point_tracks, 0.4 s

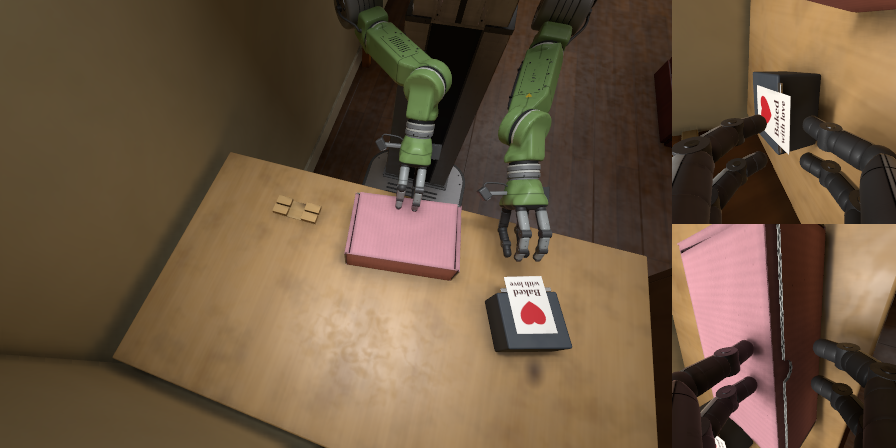R 170 -60 780, -7 89 46, 19 -44 88, 50, tips 18 -33 147, 18 33 147, -18 33 147, -18 -33 147. L 383 59 674, 1 100 5, 7 -5 100, 30, tips 18 23 147, 18 -23 147, -18 -23 147, -18 23 146. Base. Camera 1561, -6 -43 -90
0: (415.1, 148.0, 0.725)
1: (406.2, 203.6, 0.749)
2: (406.2, 192.7, 0.810)
3: (0.018, -0.033, 0.147)
4: (0.018, 0.033, 0.147)
5: (-0.018, 0.033, 0.147)
6: (-0.018, -0.033, 0.147)
10: (522.0, 193.1, 0.668)
11: (515.1, 249.8, 0.699)
12: (527.3, 253.3, 0.649)
13: (0.018, 0.023, 0.147)
14: (0.018, -0.023, 0.147)
15: (-0.018, -0.023, 0.147)
16: (-0.018, 0.023, 0.146)
base: (0.000, 0.000, 0.000)

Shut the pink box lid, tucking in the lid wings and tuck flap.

0: (414.5, 150.8, 0.734)
1: (405.7, 205.5, 0.759)
2: (405.8, 194.7, 0.819)
3: (0.018, -0.031, 0.147)
4: (0.018, 0.034, 0.147)
5: (-0.018, 0.032, 0.147)
6: (-0.018, -0.030, 0.146)
10: (521.9, 193.1, 0.668)
11: (515.0, 249.9, 0.699)
12: (527.3, 253.3, 0.649)
13: (0.019, 0.023, 0.146)
